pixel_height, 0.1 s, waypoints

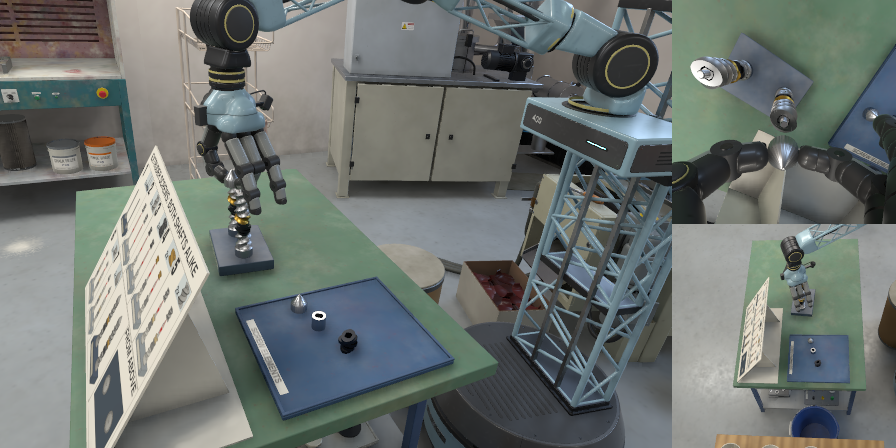R -172 342 805, 0 100 0, 77 0 -64, 25, tips 0 -26 158, 30 97 175, 0 22 160, -30 97 175. Camera 532, 3 46 89, 100 -6 0

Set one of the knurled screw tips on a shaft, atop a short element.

R237180190501500500485t500503498i500499500m500494497r500499500
